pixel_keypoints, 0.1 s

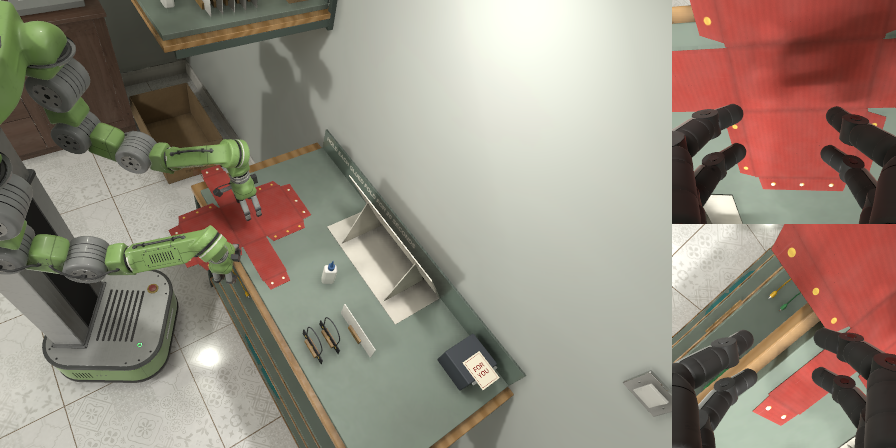R -329 131 1361, 0 32 95, 9 -94 32, 47, tips 18 -32 147, 18 32 147, -18 32 147, -18 -32 147. L -291 -57 1451, 0 57 82, -47 -73 50, 65, tips 18 41 146, 18 -41 146, -18 -41 146, -18 41 147. Base. Camera 2108, 15 -57 -81

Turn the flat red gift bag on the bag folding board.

R383537505385569504390534505t500500500i500500500m500500500r500500500 L405439504400458502413490504t500499500i500500500m500500500r500500500 B500500500
